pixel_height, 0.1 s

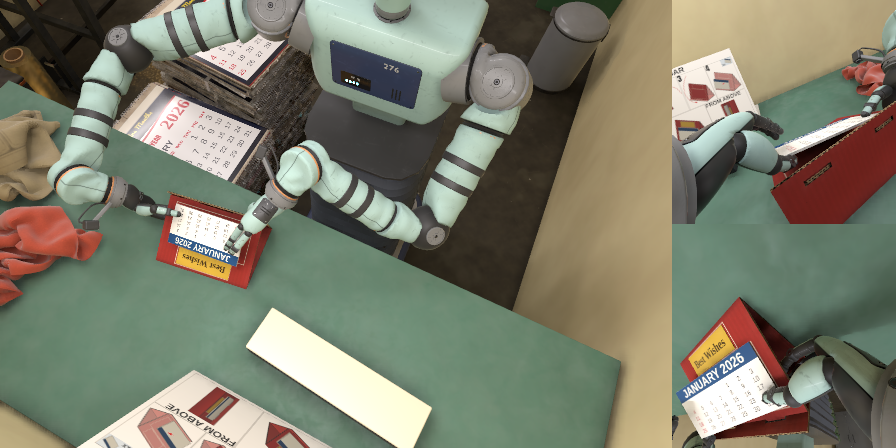R -317 855 432, 98 9 -19, -2 95 32, 6, tips 13 17 106, 18 36 97, 5 34 90. L -171 813 380, -47 88 9, 41 13 90, 40, tips 12 -34 104, 16 -87 104, 4 -86 104. Base. Camera 904, 2 90 44, 100 -2 0

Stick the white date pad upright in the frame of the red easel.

R177214049500500501494t497523494i500502501m502491490 L240229091500500500498t501498499m500500500 B500500500
